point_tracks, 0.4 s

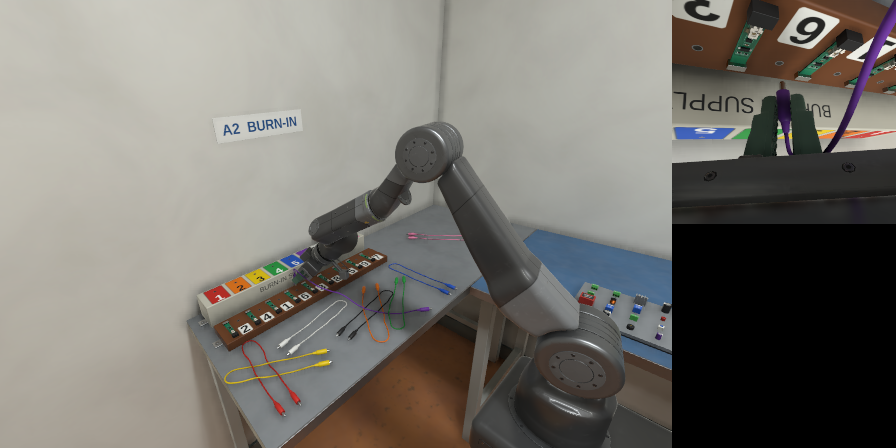R -123 174 973, -62 60 50, -33 38 -86, 11. Base. Camera 1406, -7 -92 -39
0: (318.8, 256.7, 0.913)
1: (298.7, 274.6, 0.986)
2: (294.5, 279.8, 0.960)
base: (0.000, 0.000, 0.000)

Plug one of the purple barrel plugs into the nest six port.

0: (319.6, 262.5, 0.923)
1: (298.8, 280.9, 0.991)
2: (296.1, 284.2, 0.974)
